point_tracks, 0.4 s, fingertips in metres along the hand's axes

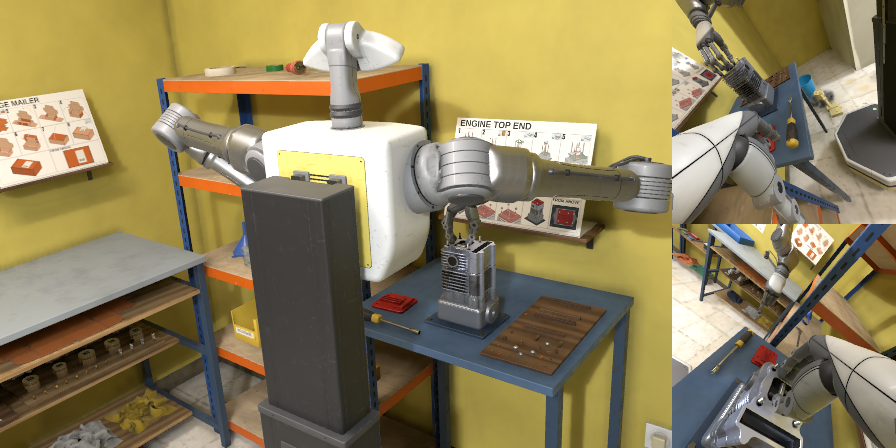R 332 41 1658, 9 94 33, -74 -16 65, 31, tips 16 37 133, 24 81 136, 7 86 134, -12 108 132. L -56 148 1818, 8 95 31, -93 -4 36, 74, tips 9 10 133, 16 -112 134, 6 -47 81, -11 -43 72. Base. Camera 817, -8 -95 -31
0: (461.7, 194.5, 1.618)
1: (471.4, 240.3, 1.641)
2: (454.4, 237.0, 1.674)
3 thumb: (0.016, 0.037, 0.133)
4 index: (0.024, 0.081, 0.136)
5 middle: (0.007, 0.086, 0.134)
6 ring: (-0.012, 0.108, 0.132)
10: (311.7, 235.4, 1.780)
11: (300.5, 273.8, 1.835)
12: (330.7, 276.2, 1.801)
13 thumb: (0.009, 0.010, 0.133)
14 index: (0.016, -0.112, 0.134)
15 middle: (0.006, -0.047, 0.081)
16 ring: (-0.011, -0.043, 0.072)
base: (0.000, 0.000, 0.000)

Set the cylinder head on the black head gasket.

0: (462.0, 200.0, 1.623)
1: (481.2, 247.2, 1.628)
2: (447.1, 241.0, 1.694)
3 thumb: (0.009, -0.005, 0.132)
4 index: (0.025, 0.108, 0.134)
5 middle: (0.007, 0.110, 0.132)
6 ring: (-0.012, 0.119, 0.128)
10: (311.7, 235.3, 1.781)
11: (300.4, 273.7, 1.836)
12: (330.7, 276.1, 1.802)
14 index: (0.017, -0.113, 0.134)
